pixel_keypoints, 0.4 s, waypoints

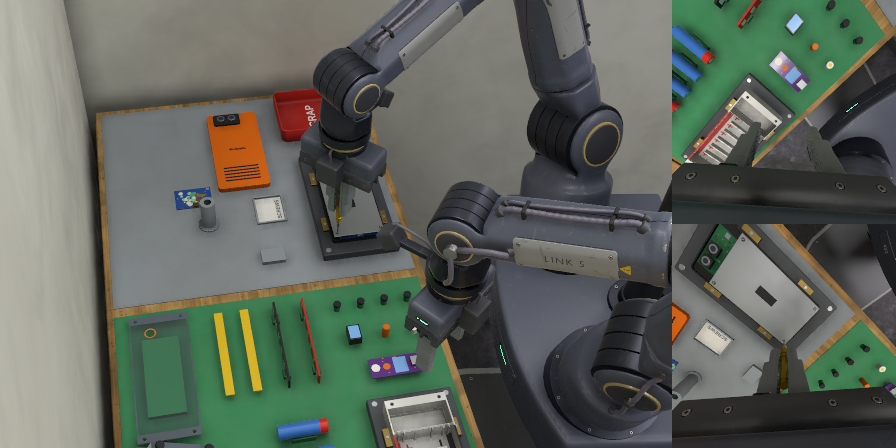R 6 -29 1343, -4 66 75, 85 41 -32, 7. L 128 148 1150, -4 67 74, 64 -55 53, 54. Base. Camera 1069, 4 -67 -74

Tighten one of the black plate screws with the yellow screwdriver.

R506375499495464497510470500 L616589500 B500500500
